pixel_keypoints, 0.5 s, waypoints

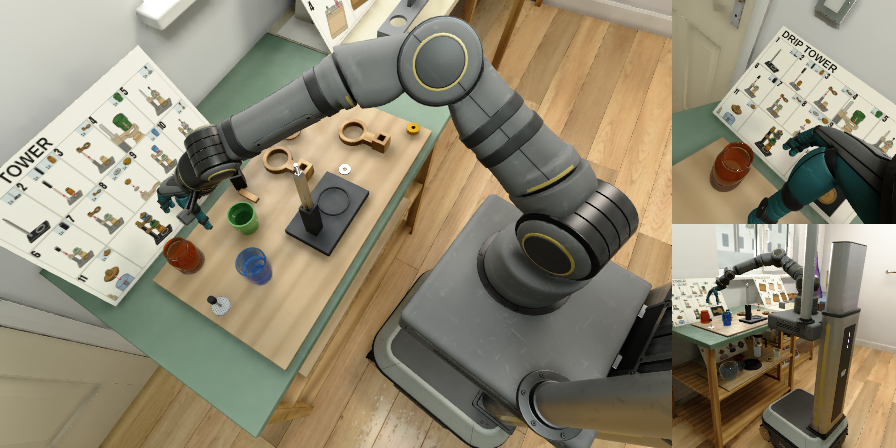R -275 -16 687, -2 60 80, -90 -37 25, 80, tips 13 -7 104, 18 85 105, 3 86 105. Base. Camera 1486, -8 -43 -90

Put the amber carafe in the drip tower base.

R352421632363526527319497528t500500500i500500500m500500500 B500500500
